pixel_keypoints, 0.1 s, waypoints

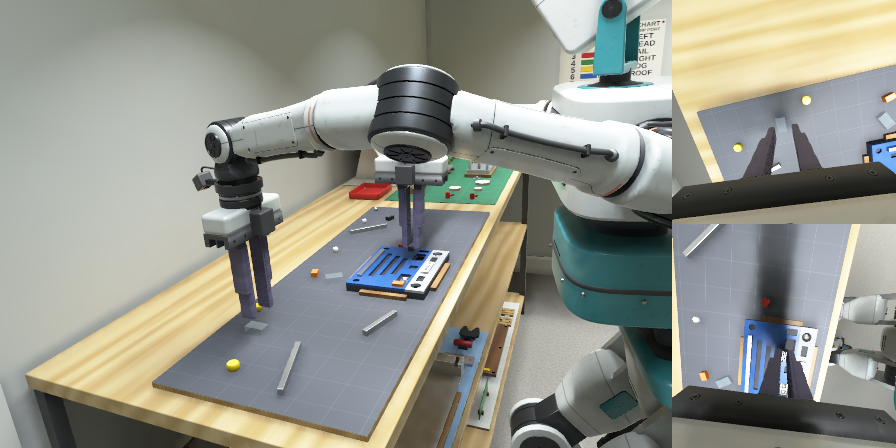R 149 33 987, 6 95 31, 90 8 -43, 11. L -124 127 799, 9 95 31, 49 -31 82, 30. Base. Camera 408, -8 -95 -31

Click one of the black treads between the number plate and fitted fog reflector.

R591439491587530488597531493 L407516500426613500408634499 B500500500
